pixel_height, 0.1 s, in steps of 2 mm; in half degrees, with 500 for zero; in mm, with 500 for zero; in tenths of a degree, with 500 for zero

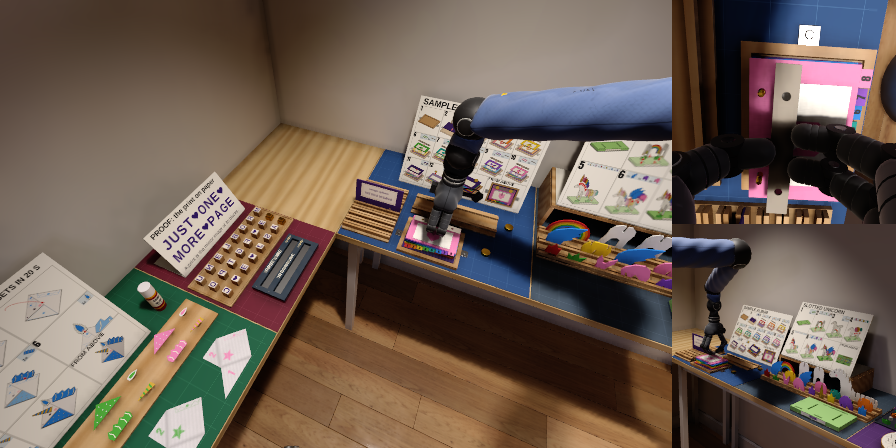R 305 744 646, 0 100 0, -41 0 -91, 11, tips 0 -19 158, 15 15 160, -15 14 160. Base. Camera 1594, 0 75 66, 100 0 0

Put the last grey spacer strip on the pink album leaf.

R437223425500500500489t500502499i500498499m500498499 B500500500
